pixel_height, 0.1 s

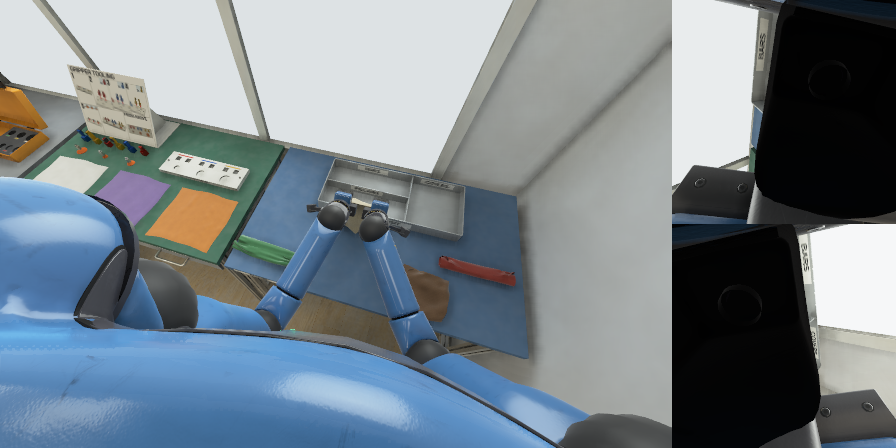R 148 714 486, 23 64 74, 19 -77 61, 3. L 39 713 519, 23 64 74, -19 77 -61, 4. Base. Camera 897, 0 86 51, 100 0 0

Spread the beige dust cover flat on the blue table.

R378212169501500500503 L346204170502500499496 B500500500
